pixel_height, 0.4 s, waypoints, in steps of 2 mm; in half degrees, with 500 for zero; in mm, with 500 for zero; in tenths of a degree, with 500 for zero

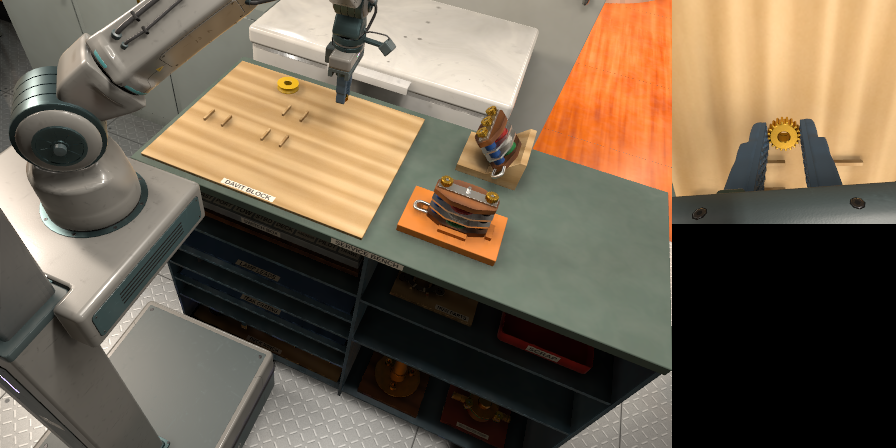R 65 656 954, 0 100 0, -33 0 -94, 24. Base. Camera 1585, 6 76 65, 100 -7 0

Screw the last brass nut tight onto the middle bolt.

R389116478499502499477
